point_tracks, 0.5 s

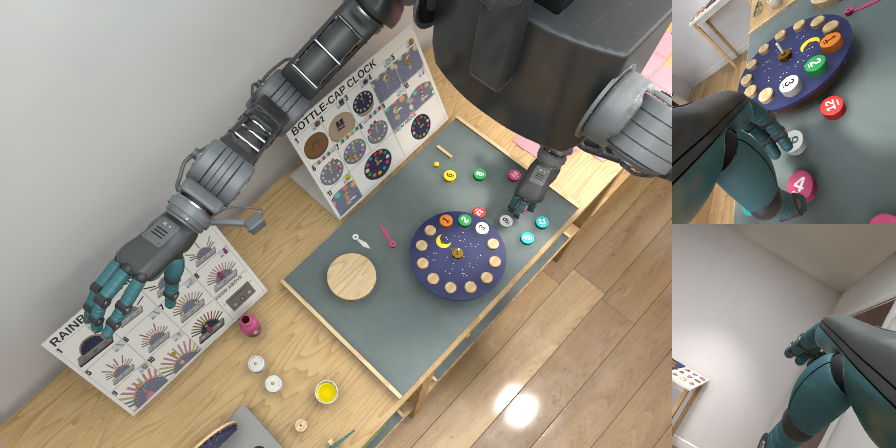R -267 122 837, -35 86 39, -49 18 -85, 96, tips 15 -12 123, 21 106 124, 4 106 125, -13 107 122. L 456 -56 1513, 8 42 90, 55 -77 31, 46, tips 15 -16 124, 24 -77 125, 7 -77 126, -10 -40 66. Base. Camera 1439, -8 -41 -91
0: (159.5, 238.2, 0.790)
1: (169.3, 300.4, 0.886)
2: (104.0, 326.8, 0.787)
3: (0.015, -0.012, 0.123)
4: (0.021, 0.106, 0.124)
5: (0.004, 0.106, 0.125)
6: (-0.013, 0.107, 0.122)
10: (530.8, 176.6, 1.404)
11: (526.7, 190.2, 1.523)
12: (514.4, 210.7, 1.502)
13: (0.015, -0.016, 0.124)
14: (0.024, -0.077, 0.125)
15: (0.007, -0.077, 0.126)
16: (-0.010, -0.040, 0.066)
base: (0.000, 0.000, 0.000)

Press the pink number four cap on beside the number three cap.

0: (159.2, 238.0, 0.790)
1: (169.1, 300.3, 0.886)
2: (103.7, 326.7, 0.787)
10: (532.7, 176.3, 1.411)
11: (528.8, 190.5, 1.529)
12: (515.6, 209.3, 1.511)
13: (0.015, -0.019, 0.124)
14: (0.024, -0.075, 0.125)
15: (0.007, -0.074, 0.126)
16: (-0.010, -0.040, 0.065)
